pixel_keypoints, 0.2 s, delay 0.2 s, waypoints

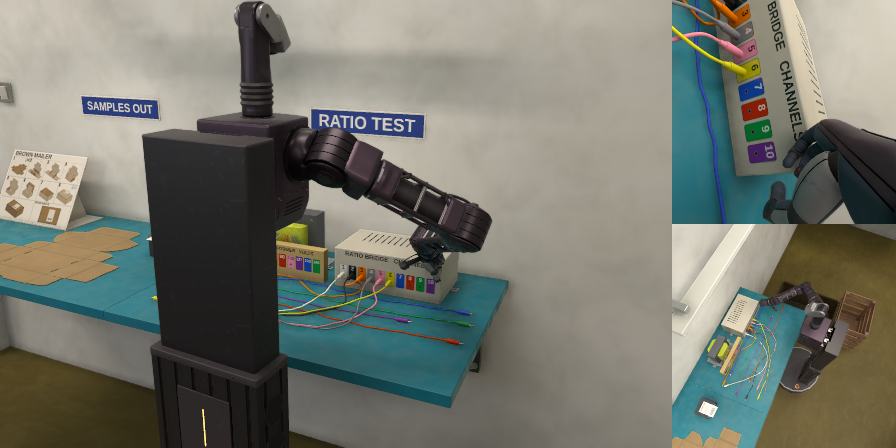R 274 149 1648, 43 82 39, -12 -37 92, 10, tips 15 24 90, 14 55 92, 5 37 62, -8 34 56, -18 33 51. Base. Camera 724, 0 -95 -30

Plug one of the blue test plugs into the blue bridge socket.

R594538503614598487614590492t501499500i500500500m500500500r501500498l500500500 B500500500
